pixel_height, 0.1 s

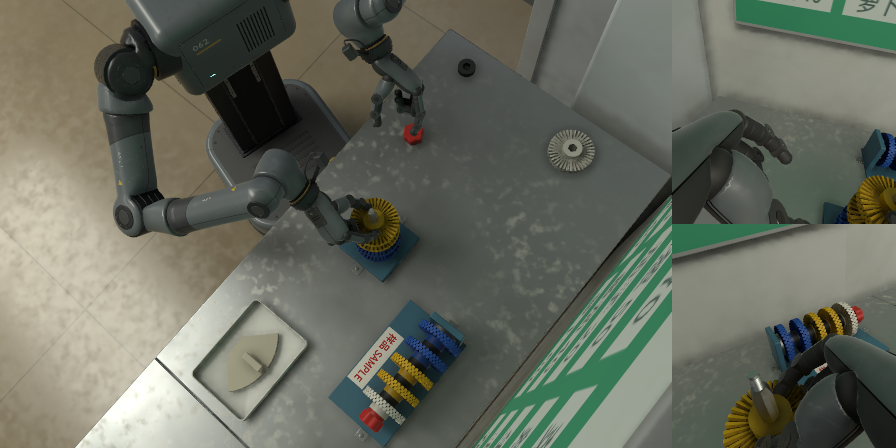R -99 1348 414, 68 71 19, 18 9 -98, 26, tips 19 15 124, 26 70 125, 6 45 63, -14 43 56. L -35 1270 592, -19 74 -64, -98 -9 20, 37, tips 17 -10 124, 27 -83 125, 6 -44 74, -13 -40 67. Base. Camera 1534, -12 95 29, 99 12 0

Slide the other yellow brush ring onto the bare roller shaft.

R367220188500500501503t500499500i500502500m500500500r500500500 L396123264500500500499t500501500i500500500m500500500r500500500
